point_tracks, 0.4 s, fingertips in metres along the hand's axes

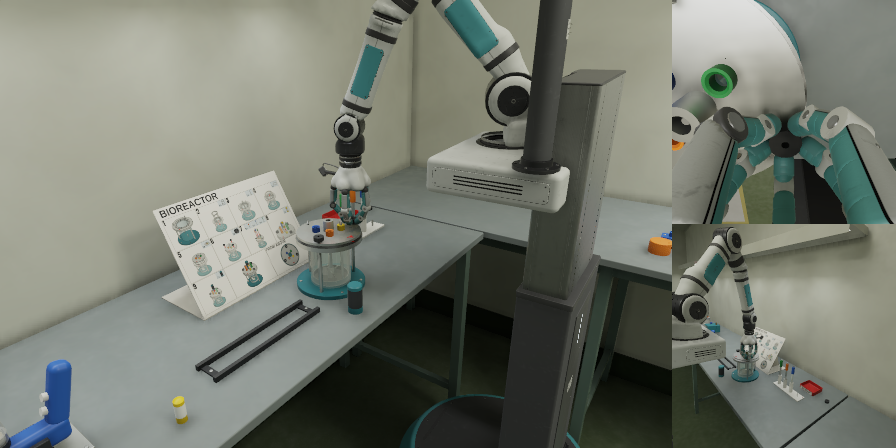R 43 -18 1334, 3 92 38, 100 -1 -7, 22, tips 0 -18 147, 18 -5 147, 12 16 147, -12 16 147, -17 -5 147. Base. Camera 673, -4 -92 -38
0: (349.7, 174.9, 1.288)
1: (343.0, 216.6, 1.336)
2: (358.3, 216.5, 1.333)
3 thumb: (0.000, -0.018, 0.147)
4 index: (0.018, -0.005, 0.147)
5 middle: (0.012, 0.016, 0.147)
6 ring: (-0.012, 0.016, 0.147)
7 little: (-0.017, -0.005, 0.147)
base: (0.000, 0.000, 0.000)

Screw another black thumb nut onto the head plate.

0: (350.4, 174.0, 1.288)
1: (343.7, 217.0, 1.327)
2: (359.0, 214.6, 1.340)
3 thumb: (0.000, -0.019, 0.147)
4 index: (0.019, -0.006, 0.146)
5 middle: (0.012, 0.017, 0.147)
6 ring: (-0.012, 0.018, 0.146)
7 little: (-0.018, -0.005, 0.147)
